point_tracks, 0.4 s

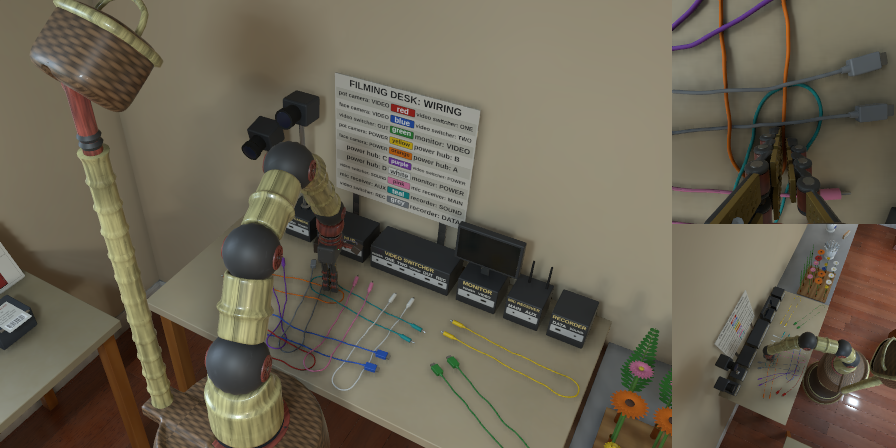R -14 181 1997, 1 78 62, 30 -60 74, 4. Base. Camera 2271, -1 -78 -63
0: (329.8, 253.3, 1.922)
1: (329.2, 286.3, 1.988)
2: (331.6, 281.0, 2.006)
base: (0.000, 0.000, 0.000)

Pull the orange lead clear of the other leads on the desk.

0: (329.8, 253.3, 1.922)
1: (329.4, 285.8, 1.989)
2: (331.5, 281.3, 2.004)
